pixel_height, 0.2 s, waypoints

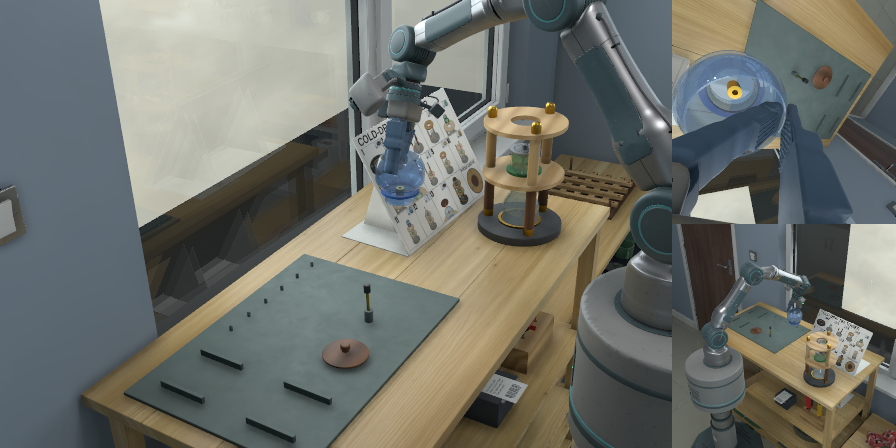R 84 669 1522, -21 90 -38, -41 -43 -80, 4. Base. Camera 946, -2 46 89, 100 4 0

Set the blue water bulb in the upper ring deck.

R432132328501500499496 B500500500
